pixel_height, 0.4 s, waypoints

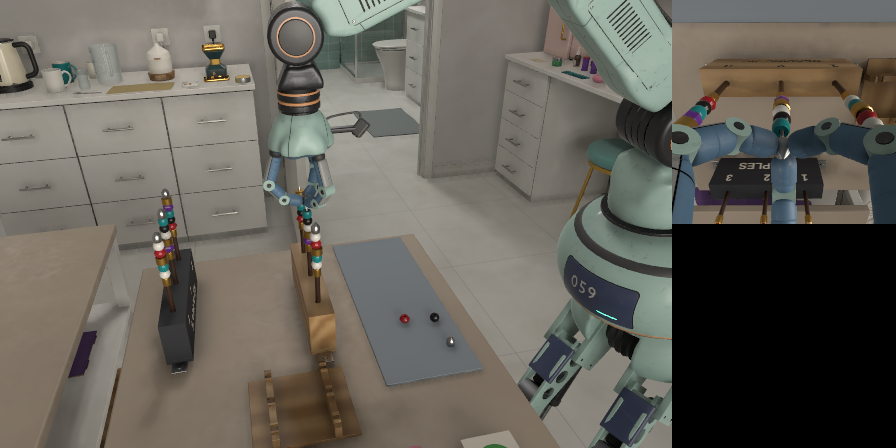R -58 356 717, 0 100 0, -32 0 -95, 8, tips 0 -13 132, 10 6 132, -9 5 132. Base. Camera 562, -1 48 88, 100 3 0

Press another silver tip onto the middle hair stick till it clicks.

R304208198501500500492t500505497i493497495m506497495 B500500500
